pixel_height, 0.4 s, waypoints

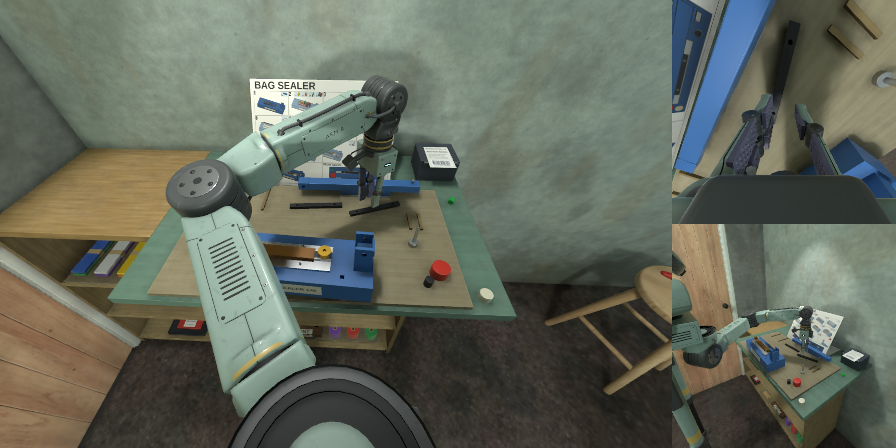R 90 443 518, 0 100 -1, 51 0 -86, 28. Base. Camera 519, 0 73 69, 100 0 0

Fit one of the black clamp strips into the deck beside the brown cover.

R375197055500527500500 B500500500
